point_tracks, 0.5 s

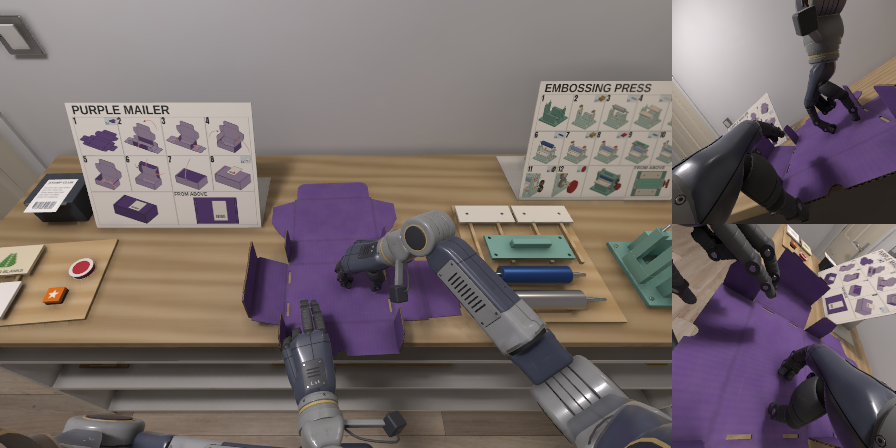R 55 131 724, 8 61 79, -96 -18 24, 40, tips 15 19 125, 23 75 125, 6 74 125, -10 40 66, -22 39 60. L -39 209 617, -14 -1 99, 17 99 3, 96, tips 15 12 123, 23 -105 124, 6 -107 125, -10 -40 66, -21 -39 60. Base. Head 0 50. Camera 658, 0 -64 -76
0: (358.8, 253.8, 0.629)
1: (373.8, 286.0, 0.717)
2: (347.0, 280.0, 0.731)
3: (0.015, 0.019, 0.125)
4: (0.023, 0.075, 0.125)
5: (0.006, 0.074, 0.125)
6: (-0.010, 0.040, 0.066)
7: (-0.022, 0.039, 0.060)
10: (320.0, 362.5, 0.498)
11: (319.1, 365.3, 0.619)
12: (308.7, 304.7, 0.615)
13: (0.015, 0.012, 0.123)
14: (0.023, -0.105, 0.124)
15: (0.006, -0.107, 0.125)
16: (-0.010, -0.040, 0.066)
17: (-0.021, -0.039, 0.060)
base: (0.000, 0.000, 0.000)
head: (0.000, 0.871)

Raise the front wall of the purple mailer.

0: (356.6, 258.1, 0.641)
1: (375.6, 289.9, 0.725)
2: (345.5, 283.6, 0.744)
4: (0.025, 0.091, 0.127)
5: (0.006, 0.075, 0.125)
7: (-0.022, 0.038, 0.059)
10: (321.1, 368.7, 0.514)
11: (319.3, 366.8, 0.637)
12: (309.4, 308.7, 0.628)
14: (0.023, -0.106, 0.124)
15: (0.006, -0.107, 0.126)
16: (-0.010, -0.040, 0.065)
17: (-0.021, -0.039, 0.059)
